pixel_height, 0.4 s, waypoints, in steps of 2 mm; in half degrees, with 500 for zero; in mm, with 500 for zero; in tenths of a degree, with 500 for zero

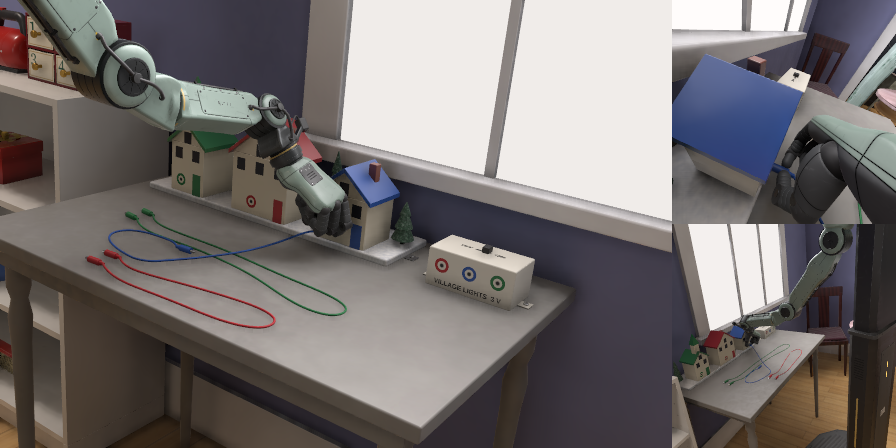R 24 527 1447, 10 95 29, 80 9 -59, 0, tips 22 44 129, 24 68 130, 8 54 77, -13 51 69. Base. Camera 1347, 3 33 94, 100 -9 0

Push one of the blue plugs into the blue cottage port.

R326230410500499499501t503516492i503483490m500500499r500500500
